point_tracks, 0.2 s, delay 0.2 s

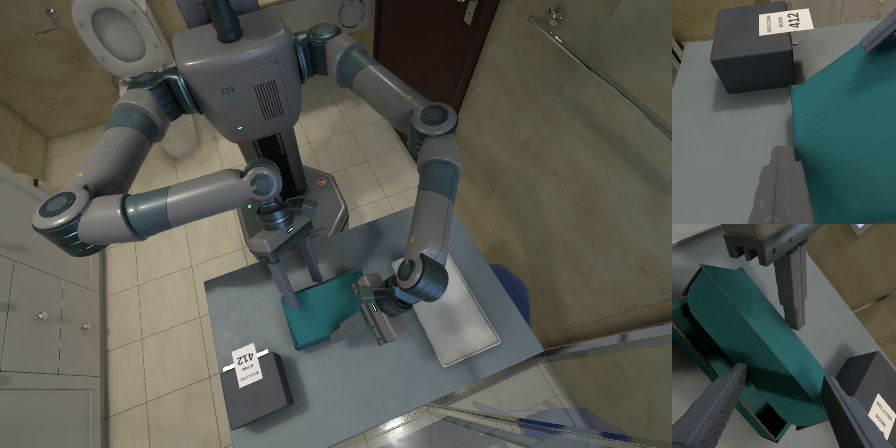R -68 143 691, 27 87 42, -53 49 -69, 76. L 3 250 700, -57 60 56, -40 -80 45, 0. Base. Camera 797, -6 -47 -88
0: (285.7, 241.8, 0.641)
1: (316.5, 274.8, 0.724)
2: (290.0, 302.7, 0.658)
10: (370.9, 311.5, 0.633)
11: (334.7, 331.2, 0.705)
12: (338.4, 339.8, 0.696)
base: (0.000, 0.000, 0.000)

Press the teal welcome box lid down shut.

0: (287.6, 245.8, 0.676)
1: (316.9, 277.2, 0.758)
2: (290.6, 303.3, 0.694)
10: (371.1, 311.5, 0.634)
11: (334.9, 331.1, 0.705)
12: (338.5, 339.7, 0.696)
